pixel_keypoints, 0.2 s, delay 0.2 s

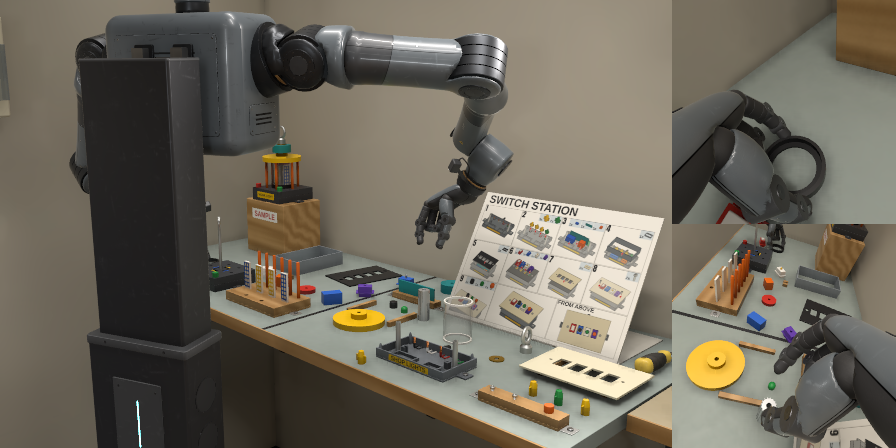R 208 35 1662, -25 97 -3, -52 -11 85, 23, tips 17 19 124, 26 74 125, 6 44 75, -13 40 67. L -374 103 2182, 39 89 24, 23 16 -96, 41, tips 17 -8 123, 27 -86 124, 6 -43 73, -13 -40 65. Base. Camera 581, -1 -98 -21

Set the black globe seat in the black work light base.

R607443500599524502589521498t501500500i500500500m500500500r500500500 L350485498369543501367539494t501487500i499515499m500500496r500500496 B500500500
